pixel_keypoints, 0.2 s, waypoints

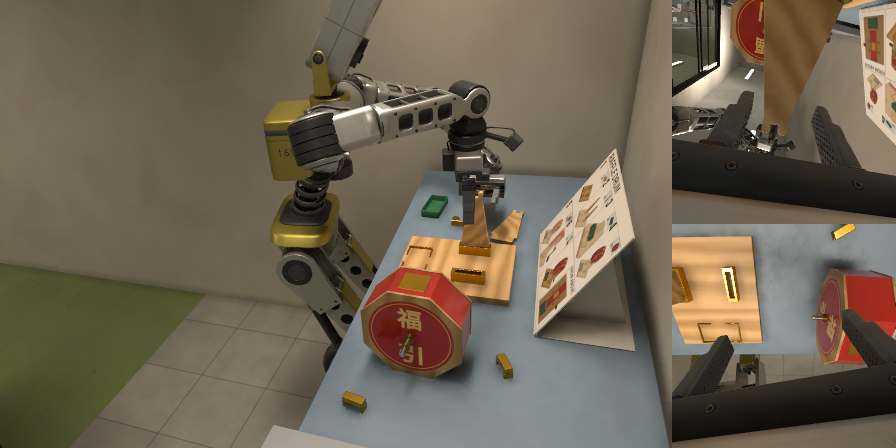R 257 -41 1052, 11 87 49, -13 50 -86, 110. L 369 -54 1371, -34 52 -78, 93 7 -36, 60. Base. Camera 808, -11 -87 -49

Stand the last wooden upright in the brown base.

R629383500 L655422513664461521632459522 B500500500
